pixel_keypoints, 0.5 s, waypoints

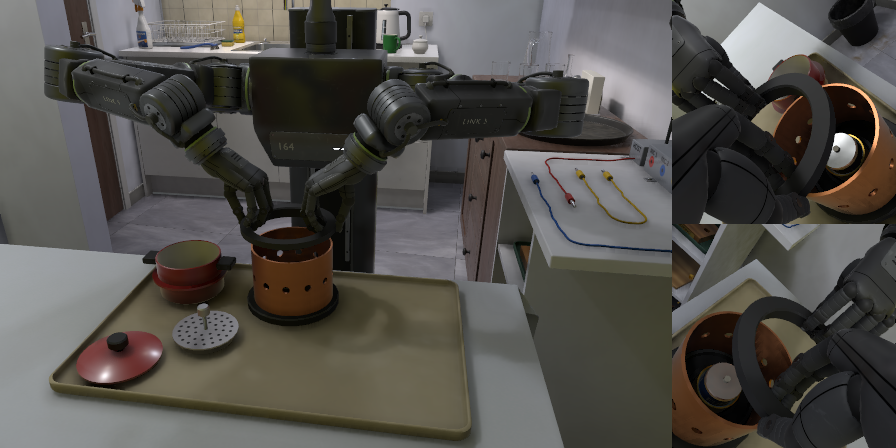R -134 -7 825, 0 91 41, 99 7 -15, 9, tips 14 28 104, 18 51 105, 8 50 105, -10 53 102, -23 47 91. L -10 1 807, 0 91 40, 99 6 -15, 10, tips 13 -27 104, 18 -49 105, 3 -49 105, -11 -52 102, -23 -49 91. Base. Camera 503, 0 -91 -41

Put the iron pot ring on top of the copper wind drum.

R413391551412495549423496551t503537477i498479490m497485492r500495498 L493396552499505551487503549t505459475i498523488m502513493r501506497l500500500 B500500500
